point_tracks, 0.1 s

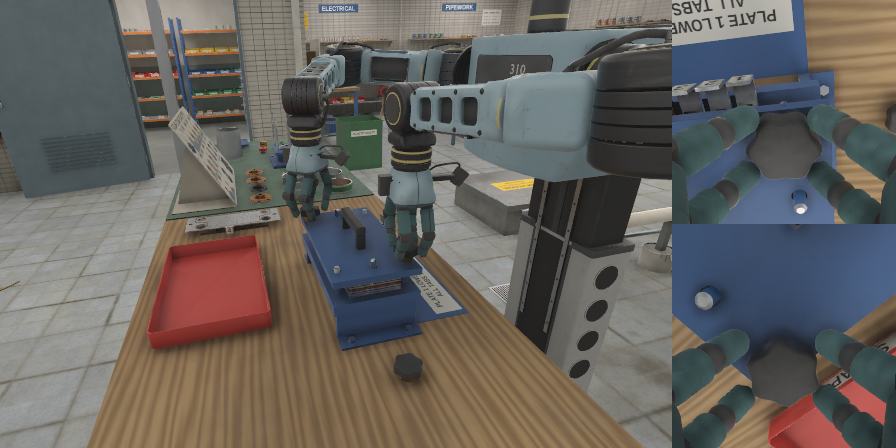R -53 -34 805, 3 91 41, -46 38 -81, 35, tips 19 -27 131, 19 25 130, -19 25 131, -19 -26 131. L 117 35 642, 3 91 41, 13 41 -90, 26, tips 20 20 129, 19 -21 130, -19 -22 130, -19 22 130. Base. Camera 1291, -3 -91 -41
0: (305.7, 149.3, 0.756)
1: (315.8, 202.2, 0.828)
2: (302.2, 211.3, 0.783)
3: (0.019, -0.027, 0.131)
4: (0.019, 0.025, 0.130)
5: (-0.019, 0.025, 0.131)
6: (-0.019, -0.026, 0.131)
10: (409.3, 174.1, 0.592)
11: (410.0, 250.4, 0.621)
12: (401.9, 237.8, 0.663)
13: (0.020, 0.020, 0.129)
14: (0.019, -0.021, 0.130)
15: (-0.019, -0.022, 0.130)
16: (-0.019, 0.022, 0.130)
base: (0.000, 0.000, 0.000)

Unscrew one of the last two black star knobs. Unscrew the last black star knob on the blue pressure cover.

0: (305.6, 149.8, 0.757)
1: (316.7, 201.9, 0.832)
2: (301.0, 212.5, 0.780)
3: (0.018, -0.029, 0.131)
4: (0.019, 0.030, 0.131)
5: (-0.019, 0.030, 0.131)
6: (-0.019, -0.030, 0.131)
10: (409.2, 174.0, 0.592)
11: (411.9, 253.1, 0.613)
12: (400.3, 235.4, 0.671)
13: (0.019, 0.030, 0.131)
14: (0.019, -0.030, 0.131)
15: (-0.019, -0.030, 0.131)
16: (-0.019, 0.029, 0.131)
